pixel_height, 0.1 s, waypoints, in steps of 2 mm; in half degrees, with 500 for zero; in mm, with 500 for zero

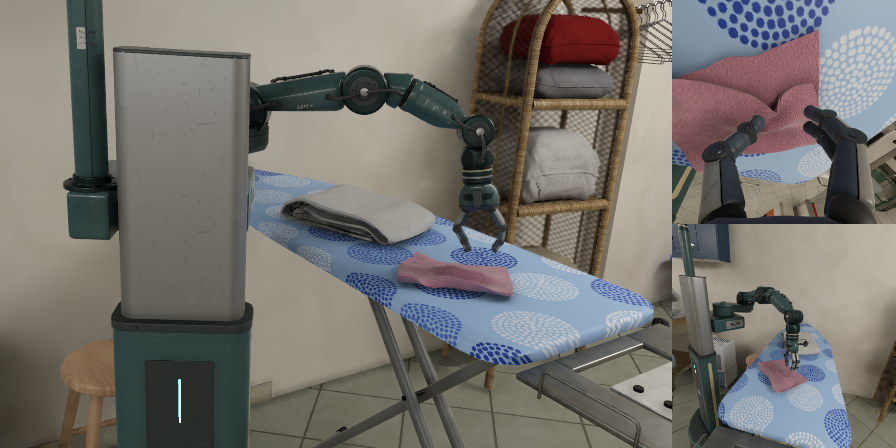R 315 415 1294, 15 98 -12, 95 -17 -26, 40, tips 0 -27 123, 10 27 123, -10 27 123. Camera 1385, 2 29 96, 100 -6 0

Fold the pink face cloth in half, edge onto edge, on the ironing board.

R480246482496532492501t500500500i500500500m500500500
